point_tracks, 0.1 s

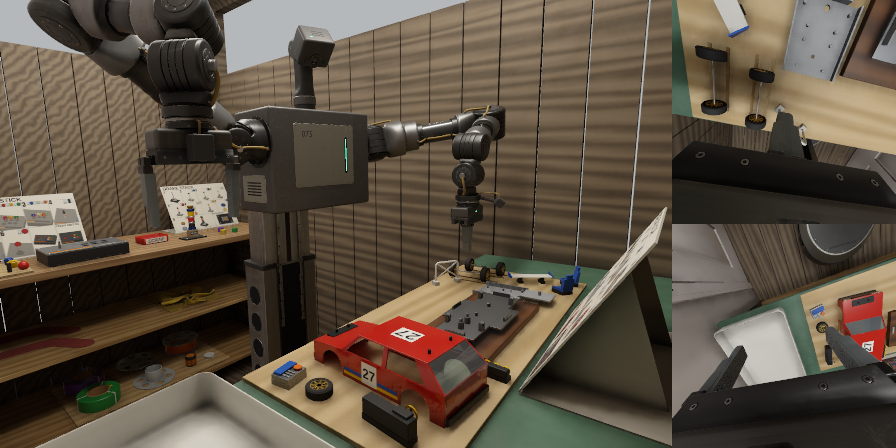R -208 -15 581, 3 99 16, 74 -13 66, 110. L 381 67 1132, 3 99 16, -67 14 -73, 0. Base. Camera 1215, -3 -99 -16
0: (188.4, 130.2, 0.562)
1: (149.7, 217.8, 0.537)
2: (235.1, 208.2, 0.624)
10: (466.8, 205.0, 1.113)
11: (464.5, 246.6, 1.125)
12: (467.4, 245.4, 1.139)
base: (0.000, 0.000, 0.000)

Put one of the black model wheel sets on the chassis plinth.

0: (188.5, 130.1, 0.562)
1: (149.8, 217.6, 0.538)
2: (235.2, 208.0, 0.624)
10: (464.6, 208.1, 1.148)
11: (461.2, 249.0, 1.153)
12: (466.4, 246.7, 1.180)
